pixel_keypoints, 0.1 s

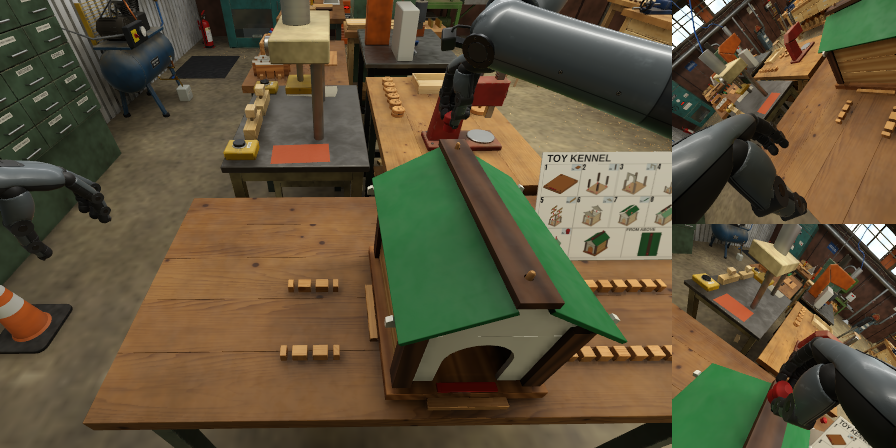R 218 -202 607, 0 73 68, -1 -68 73, 20, tips 16 31 123, 25 67 124, 6 67 125, -14 61 121. L -384 9 471, 0 73 68, -41 62 -66, 68, tips 16 -5 124, 27 -88 125, 6 -89 125, -16 -89 121. Base. Head 0 43. Camera 708, 0 -73 -68

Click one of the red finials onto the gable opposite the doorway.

R646239544628343548625335529t507540480i498477491m500482492r500500500 L182401500204540497265480503t500500500i500501500m500500500r500500500
